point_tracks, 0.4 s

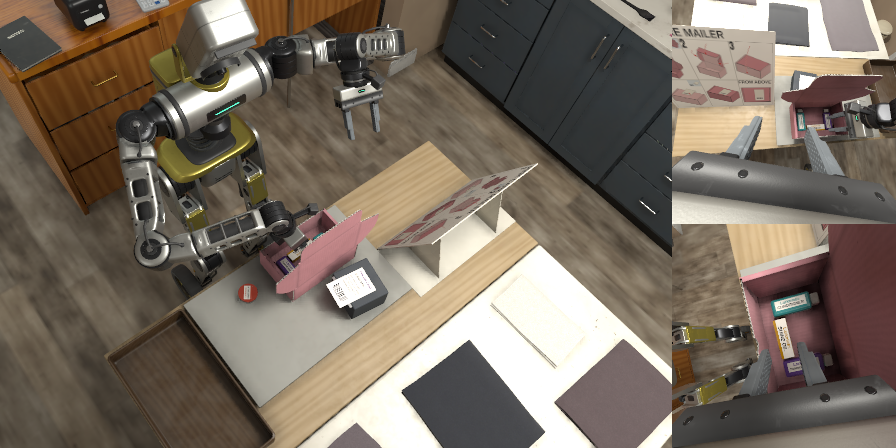R -106 39 1606, 20 28 94, 62 71 -34, 37. L 69 -233 1477, 16 87 46, -90 32 -29, 60. Base. Camera 1546, 9 -50 -86
0: (283.8, 225.2, 1.493)
1: (290.0, 229.8, 1.616)
2: (302.5, 244.7, 1.597)
10: (355.5, 82.6, 1.422)
11: (348.4, 134.1, 1.466)
12: (376.7, 125.3, 1.489)
base: (0.000, 0.000, 0.000)

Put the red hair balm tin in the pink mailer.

0: (248.9, 244.7, 1.454)
1: (258.4, 240.6, 1.583)
2: (277.0, 267.6, 1.549)
10: (355.4, 82.6, 1.422)
11: (348.3, 134.2, 1.466)
12: (376.6, 125.3, 1.489)
